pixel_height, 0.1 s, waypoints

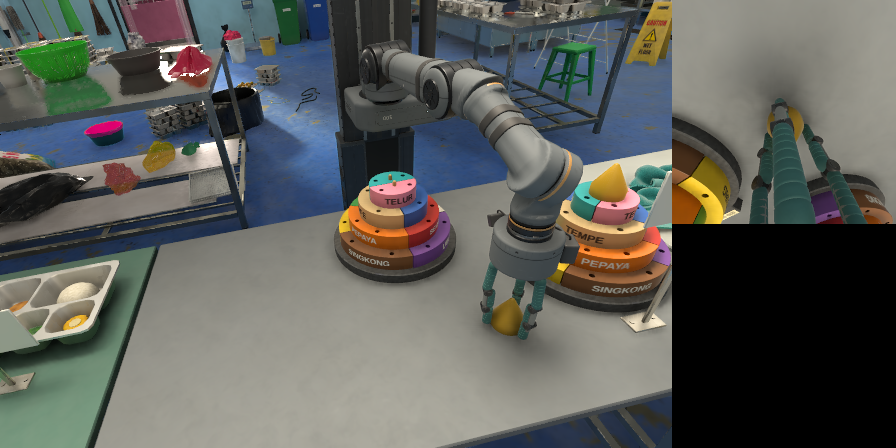R 257 566 466, 0 100 1, -61 1 -79, 57. Base. Camera 582, -6 57 82, 99 10 0

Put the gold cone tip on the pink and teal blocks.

R508313024500500501491 B500499500
